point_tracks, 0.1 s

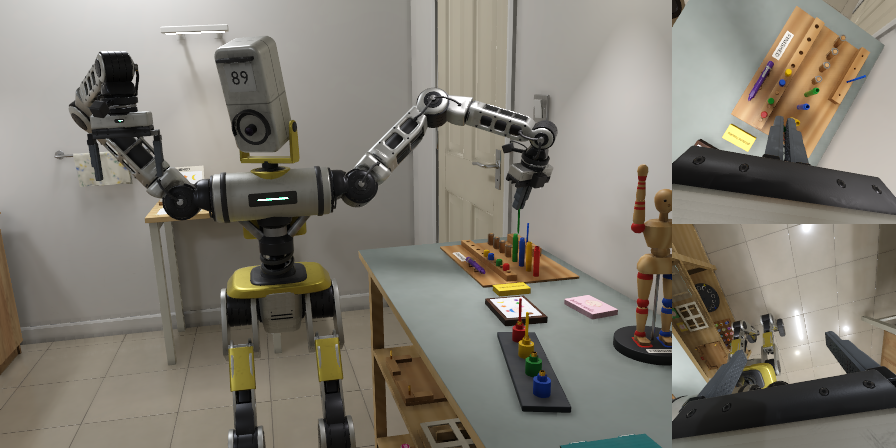R -424 -105 1164, 5 97 24, -99 8 -11, 110. L 499 -54 1547, -12 82 56, 90 -16 42, 4. Base. Camera 559, -5 -97 -24
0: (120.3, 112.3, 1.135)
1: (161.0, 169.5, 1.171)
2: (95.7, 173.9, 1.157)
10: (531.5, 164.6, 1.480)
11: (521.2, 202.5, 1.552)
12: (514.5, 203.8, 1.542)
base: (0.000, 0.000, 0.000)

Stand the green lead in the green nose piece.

0: (120.2, 112.3, 1.135)
1: (161.0, 169.5, 1.171)
2: (95.7, 173.9, 1.157)
10: (535.8, 168.0, 1.427)
11: (521.0, 207.9, 1.494)
12: (516.5, 209.3, 1.482)
